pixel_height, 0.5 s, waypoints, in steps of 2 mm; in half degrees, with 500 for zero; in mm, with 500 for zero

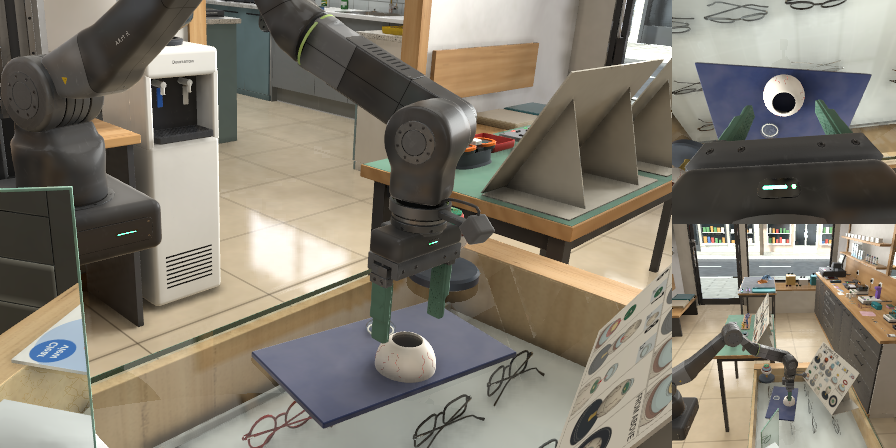R 106 391 736, 0 100 0, -74 0 -67, 89. Camera 1264, 2 35 94, 100 -4 0

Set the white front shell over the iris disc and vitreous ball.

R405355411500500500500
